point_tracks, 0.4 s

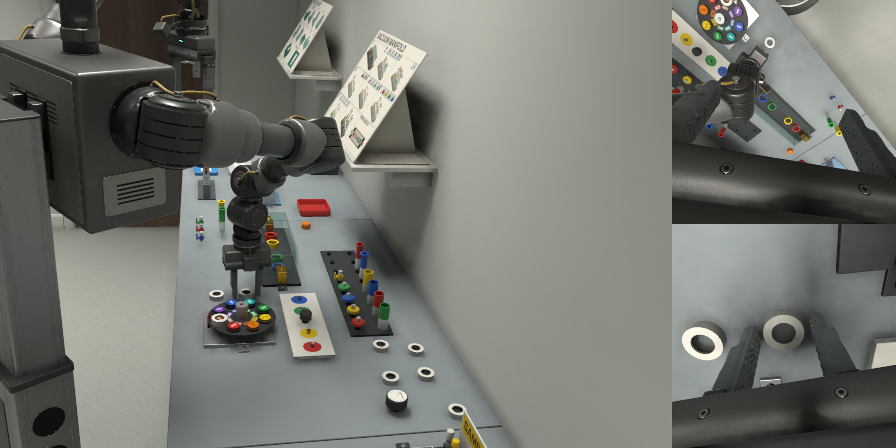R -221 166 1614, -7 92 39, 95 -7 32, 47. L -311 -286 1409, -7 92 39, -71 -32 63, 110. Base. Camera 808, 7 -92 -39
0: (246.0, 246.1, 1.567)
1: (231.9, 291.4, 1.603)
2: (258.6, 288.7, 1.624)
10: (190.1, 32.8, 1.363)
11: (174.3, 84.6, 1.450)
12: (208.5, 96.2, 1.368)
base: (0.000, 0.000, 0.000)

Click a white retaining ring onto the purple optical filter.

0: (246.0, 246.1, 1.567)
1: (236.6, 290.9, 1.607)
2: (254.1, 289.2, 1.621)
10: (190.2, 32.8, 1.363)
11: (174.4, 84.7, 1.450)
12: (208.6, 96.3, 1.368)
